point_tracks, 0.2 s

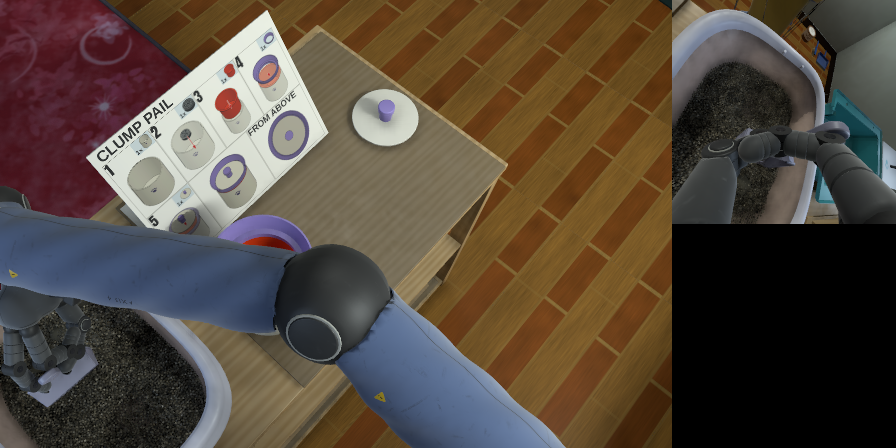R -412 219 951, 13 88 46, -37 47 -80, 0, tips 0 -4 165, 15 -26 119, -15 31 178. Base. Camera 1173, 0 -40 -92
0: (35.8, 302.2, 0.896)
1: (68.1, 362.9, 0.959)
2: (58.7, 371.5, 0.943)
3: (0.000, -0.004, 0.165)
4: (0.015, -0.026, 0.119)
5: (-0.015, 0.031, 0.178)
base: (0.000, 0.000, 0.000)

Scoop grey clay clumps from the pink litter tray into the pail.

0: (40.7, 305.4, 0.914)
1: (70.7, 362.5, 0.982)
2: (61.9, 371.2, 0.966)
3: (0.000, 0.003, 0.162)
4: (0.015, -0.025, 0.120)
5: (-0.015, 0.014, 0.173)
